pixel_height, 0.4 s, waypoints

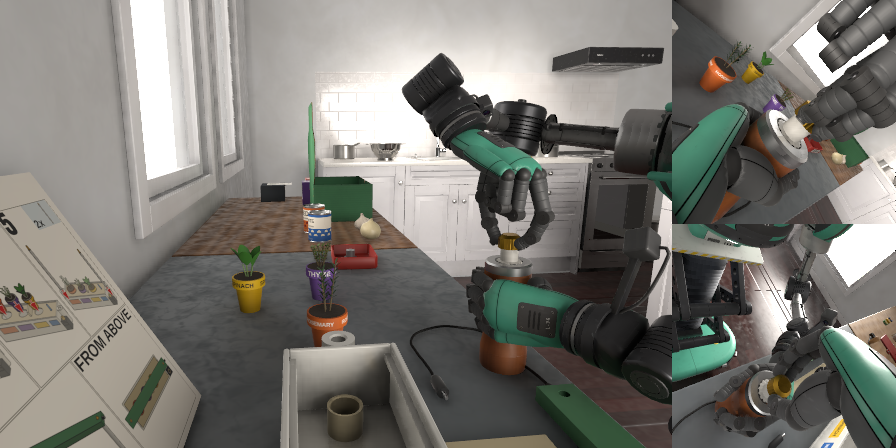R 215 126 530, 3 100 -4, 67 -5 -74, 20, tips 15 30 124, 24 64 124, 6 65 124, -10 40 62, -21 39 56. L 220 193 572, 11 3 99, 99 1 -11, 9, tips 16 -33 122, 21 -61 124, 4 -53 123, -12 -59 122, -27 -63 109. Base. Camera 299, 0 20 98, 100 1 0

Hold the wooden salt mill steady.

R510236173500585500485t502524492i499490497m500489496r500501496l500500497 L496278104500502499491t500484496i500506499m500500500r500499500l500503500 B500500500
